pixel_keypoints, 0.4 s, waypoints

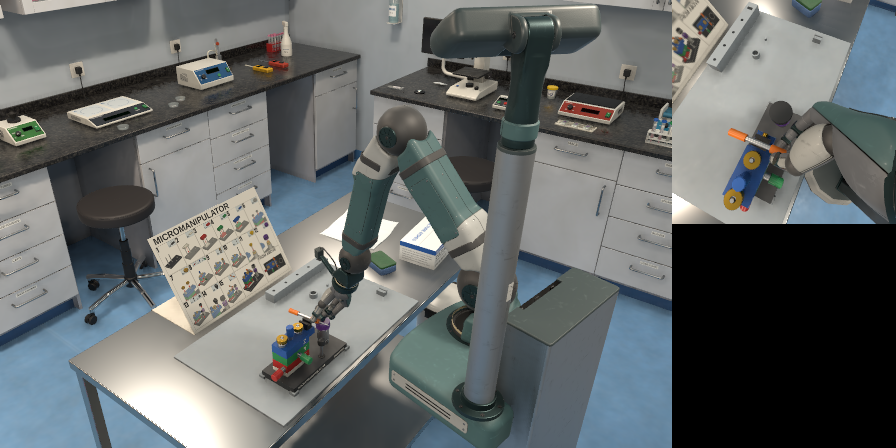R -49 243 1559, -67 72 18, 48 24 85, 0, tips 15 35 124, 16 57 125, 7 44 63. Base. Camera 1125, 0 -87 -49

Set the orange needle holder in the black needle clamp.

R511593501479641503481643499t502513495i502486495m500500500
